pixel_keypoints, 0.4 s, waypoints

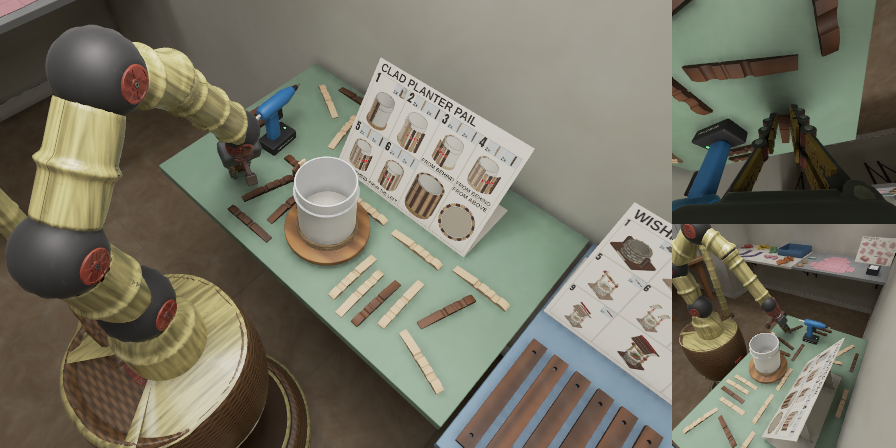R -253 -147 1250, -21 16 96, -89 37 -25, 19. Base. Camera 1001, 0 -55 -83

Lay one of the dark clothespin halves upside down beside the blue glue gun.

R398379518408415510397420511 B500500500
